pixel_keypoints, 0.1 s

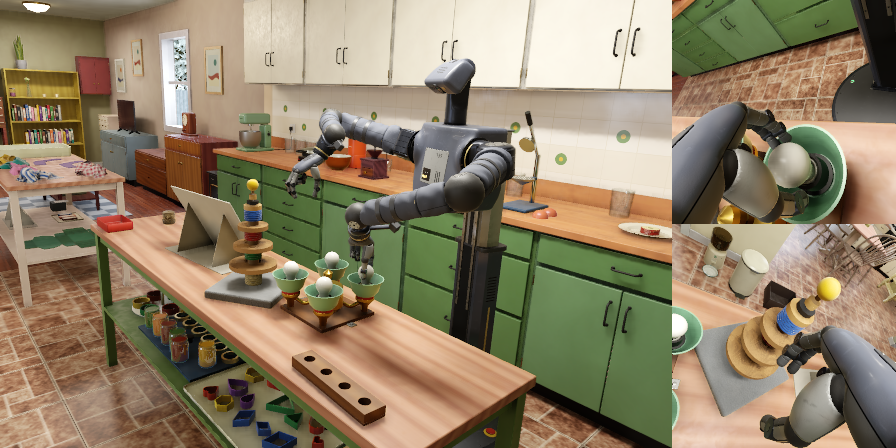R -105 -100 1664, -3 97 26, -94 6 -33, 55, tips 14 12 124, 24 82 125, 6 82 125, -10 40 66, -22 39 60. L 90 143 1509, -3 97 25, -20 24 -95, 54, tips 15 -12 124, 23 -81 126, 7 -81 125, -10 -40 66, -21 -39 60. Base. Camera 663, 3 -97 -26

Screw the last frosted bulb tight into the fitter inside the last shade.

R469400500480453501456454499t500500500i500500500m500500500r500500500l500500500 L531512499532576497525562503t500500500i500500500m500500500r500500500l500500500 B500500500
